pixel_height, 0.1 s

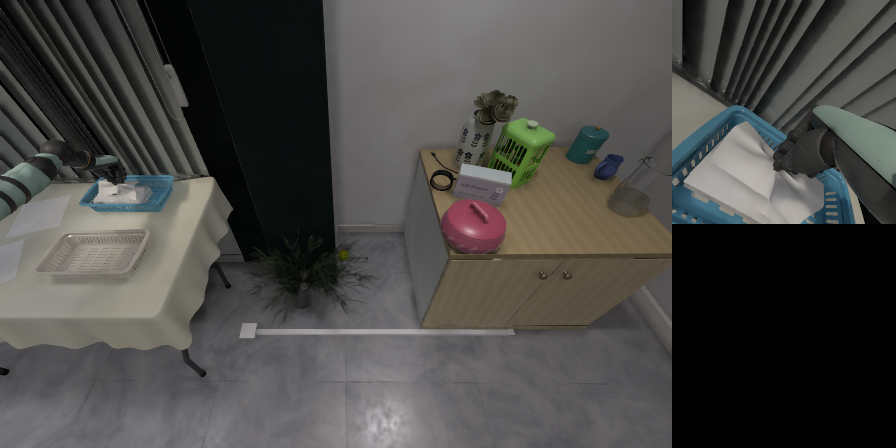R -848 699 875, 0 100 2, 7 -2 100, 0, tips 15 41 126, 21 52 126, 5 50 127, -11 47 122, -28 48 109. Base. Camera 895, -2 74 67, 100 3 0

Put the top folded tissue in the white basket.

R110174222500500500500t505537483i499482492m500488494r500500500l500500500 B500500500
